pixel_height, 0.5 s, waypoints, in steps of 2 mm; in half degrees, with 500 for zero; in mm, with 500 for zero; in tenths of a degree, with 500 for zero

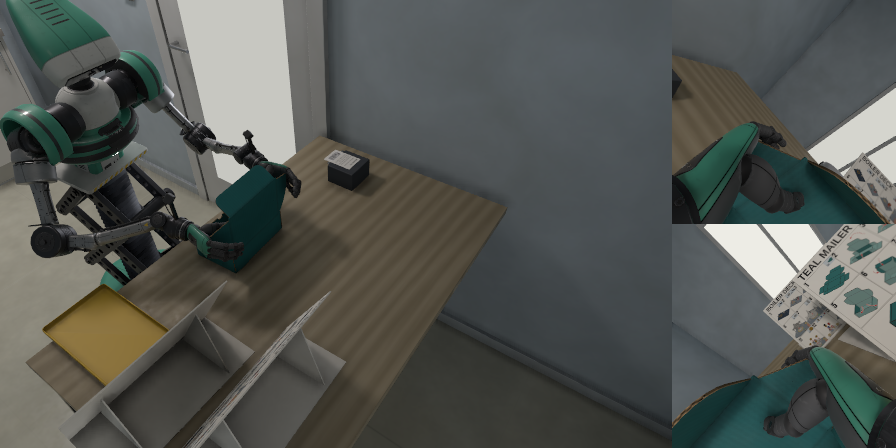R -293 944 955, 95 13 28, 28 3 -96, 71, tips 15 4 124, 21 89 125, 4 90 125, -12 90 122, -27 89 109. L -181 929 1137, 15 15 -98, -99 -3 -15, 70, tips 15 -4 124, 21 -90 126, 4 -89 126, -12 -90 122, -27 -92 108. Base. Camera 1931, -1 69 73, 100 1 0

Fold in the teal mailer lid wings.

R234233494499531501499t500501500i500501500m500501500r499501500l499503499 L278189501500466500500t500501500i500501500m500499500r500500500l499500500 B500500500
